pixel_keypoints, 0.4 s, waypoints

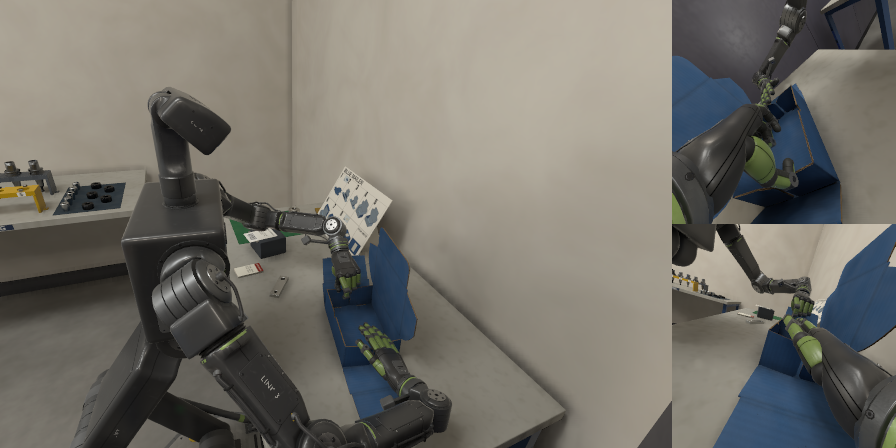R 71 373 912, -57 42 71, -9 -89 45, 30, tips 56 104 74, 27 144 96, 4 153 102, -18 145 97, -41 123 85. L 18 224 1087, 3 98 18, -29 -16 94, 29, tips 16 -17 107, 16 -78 107, 6 -43 74, -10 -40 66, -22 -39 60. Base. Camera 1569, 5 -89 -45

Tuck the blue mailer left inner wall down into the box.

R554711505531737514526702514t500500500i500500500m500499500r500500500l496495505 L504553504503604507507614499t498504500i499500501m500500500r500500500l500500500 B500500500
